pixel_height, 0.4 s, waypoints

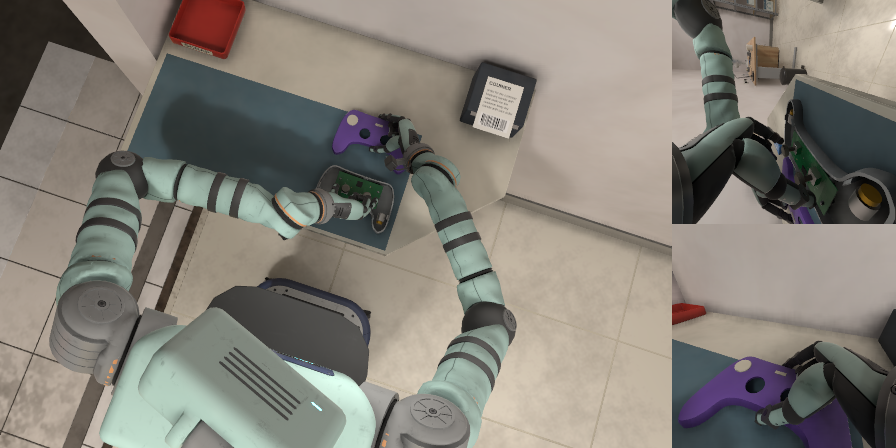R 102 1193 391, -66 72 20, 30 2 95, 41, tips 13 4 105, 14 77 107, 5 38 53. L 50 1160 252, 21 77 60, -94 0 33, 50, tips 13 2 105, 13 -83 106, 5 -37 63. Base. Camera 1204, 1 99 16, 100 -1 0

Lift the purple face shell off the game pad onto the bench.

R378132012499500500504t500495500i500504499m500500501 L354195025499502500491t500493500i500506500m500500501 B500500500
